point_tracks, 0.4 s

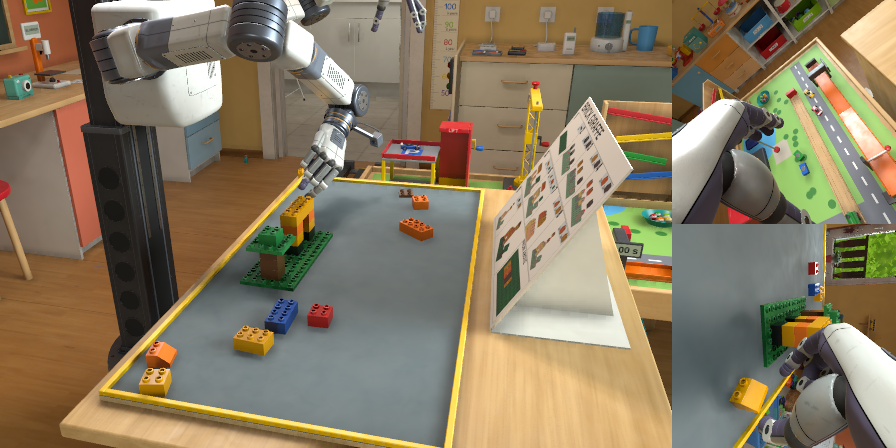R -60 -71 1271, -64 76 16, 24 39 -89, 30, tips 15 14 124, 15 74 125, 6 43 74, -10 40 66, -21 39 59. L 157 -506 1585, 1 91 40, -97 -9 24, 96, tips 15 12 123, 21 -106 124, 4 -106 125, -13 -107 122, -28 -104 102. Camera 517, -1 -91 -40
0: (343.0, 143.7, 1.252)
1: (303.5, 184.7, 1.293)
2: (308.3, 193.0, 1.249)
3: (0.015, 0.014, 0.124)
4: (0.015, 0.074, 0.125)
5: (0.006, 0.043, 0.074)
6: (-0.010, 0.040, 0.066)
7: (-0.021, 0.039, 0.059)
10: (397.4, -23.5, 1.537)
11: (374.0, 26.3, 1.599)
12: (418.6, 27.0, 1.572)
13: (0.015, 0.012, 0.123)
14: (0.021, -0.106, 0.124)
15: (0.004, -0.106, 0.125)
16: (-0.013, -0.107, 0.122)
17: (-0.028, -0.104, 0.102)

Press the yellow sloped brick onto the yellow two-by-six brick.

0: (345.9, 146.4, 1.258)
1: (305.5, 187.0, 1.295)
2: (310.8, 194.9, 1.253)
3: (0.015, 0.017, 0.124)
4: (0.015, 0.076, 0.126)
6: (-0.010, 0.040, 0.065)
7: (-0.021, 0.039, 0.060)
10: (397.2, -23.7, 1.537)
11: (373.9, 26.2, 1.599)
12: (418.5, 26.8, 1.572)
